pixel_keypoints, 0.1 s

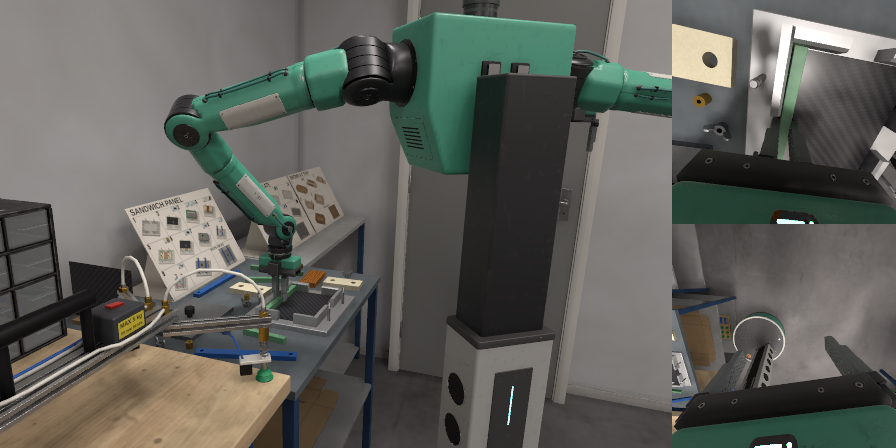R 701 -232 1403, -2 97 23, 100 4 -7, 110. L -159 207 1330, -2 97 23, 94 9 -32, 13. Base. Camera 550, 2 -97 -24

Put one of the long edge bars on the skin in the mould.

R736322500708383500752385500 L441547501450608499436605503
